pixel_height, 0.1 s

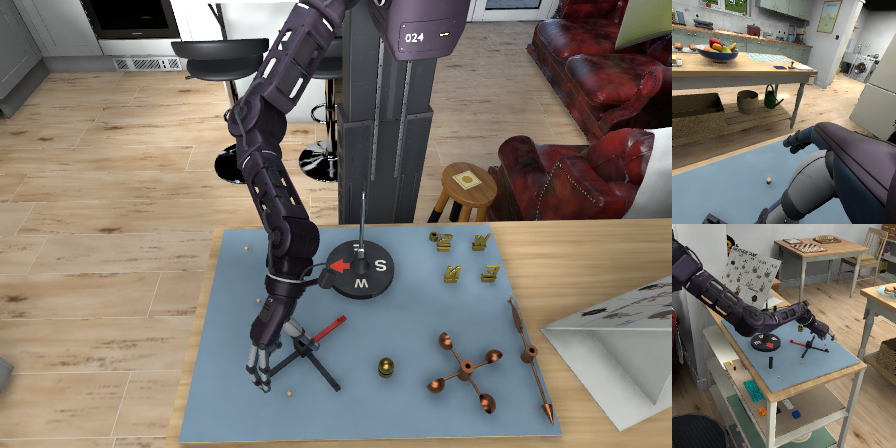R -82 648 281, 32 87 -38, -76 0 -64, 81, tips 13 -11 103, 20 89 104, 5 90 105, -9 33 56, -18 33 50. Base. Camera 721, -1 74 67, 100 1 0

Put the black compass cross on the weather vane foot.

R289360074t500506501i500493500m500494500r500500500l500500500 B500500500
